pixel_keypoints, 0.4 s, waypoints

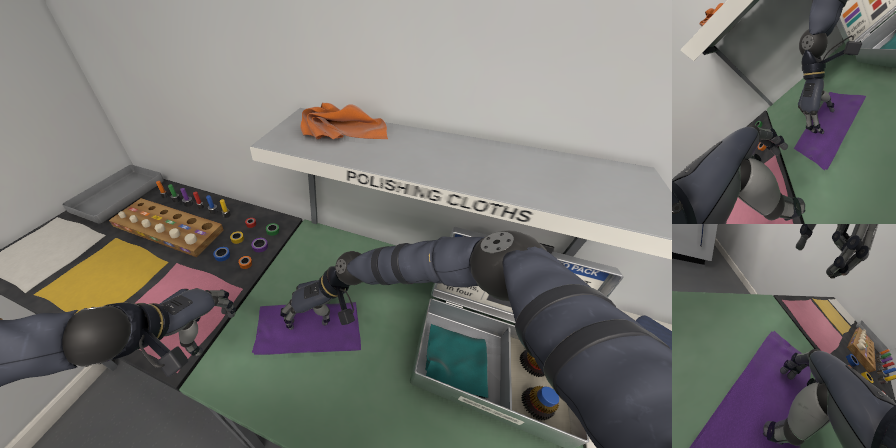R -72 250 750, -2 73 68, -100 2 -4, 70, tips 15 5 124, 24 89 125, 6 90 126, -10 40 66, -22 39 60. L -242 208 579, 4 68 73, -43 68 -60, 71, tips 15 -4 124, 24 -90 125, 6 -90 125, -10 -40 66, -21 -39 59. Head 0 43. Camera 720, 0 -73 -68

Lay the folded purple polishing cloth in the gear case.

R470608511491646510453648509t500500500i500500500m500500500r500500500l500500500 L352611500362686503391628497t500500500r500500500l500500500
